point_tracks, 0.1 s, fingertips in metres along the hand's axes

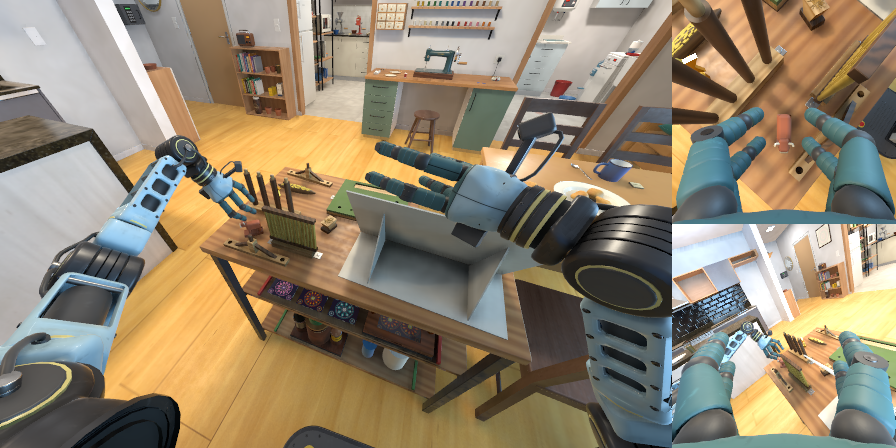R 103 -79 323, -62 -48 62, 74 -10 66, 112, tips 19 -66 131, 19 66 131, -19 66 131, -19 -66 131. L -271 -49 697, 46 53 71, 32 65 -69, 42, tips 19 29 131, 19 -29 131, -19 -29 131, -19 29 131. Base. Head 16 43. Camera 550, 0 -73 -69
0: (499.3, 204.1, 0.249)
1: (379.9, 163.7, 0.279)
2: (430.6, 169.7, 0.367)
3 thumb: (0.019, -0.066, 0.131)
4 index: (0.019, 0.066, 0.131)
5 middle: (-0.019, 0.066, 0.131)
6 ring: (-0.019, -0.066, 0.131)
10: (212.4, 180.7, 0.611)
11: (246.3, 213.1, 0.676)
12: (245.2, 200.9, 0.718)
13 thumb: (0.019, 0.029, 0.131)
14 index: (0.019, -0.029, 0.131)
15 middle: (-0.019, -0.029, 0.131)
16 ring: (-0.019, 0.029, 0.131)
base: (0.000, 0.000, 0.000)
head: (0.281, 0.752)

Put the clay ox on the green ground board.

0: (499.0, 204.2, 0.249)
1: (379.8, 163.7, 0.280)
2: (430.5, 169.6, 0.367)
10: (214.7, 186.9, 0.624)
11: (247.7, 218.1, 0.689)
12: (246.5, 205.9, 0.731)
13 thumb: (0.019, 0.028, 0.130)
14 index: (0.019, -0.030, 0.131)
15 middle: (-0.019, -0.030, 0.131)
16 ring: (-0.019, 0.030, 0.131)
